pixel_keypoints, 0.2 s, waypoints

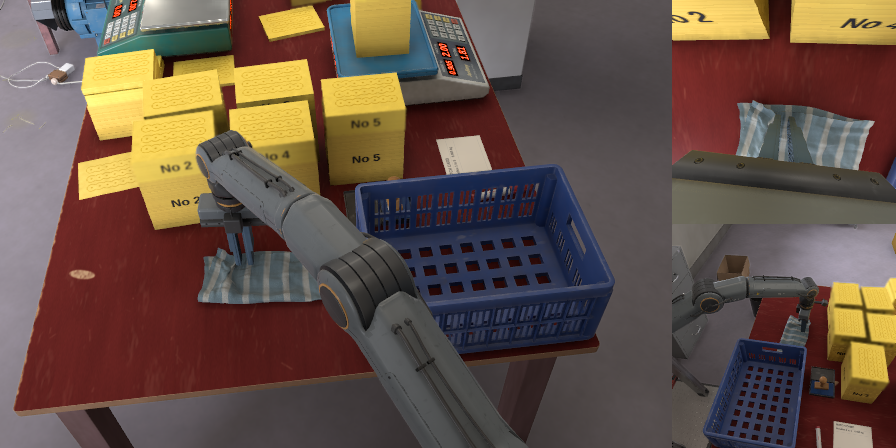R -186 68 1384, 3 67 74, 100 -3 -1, 13. Camera 1082, -5 -67 -74

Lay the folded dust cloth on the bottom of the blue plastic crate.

R401493505398552505419552505
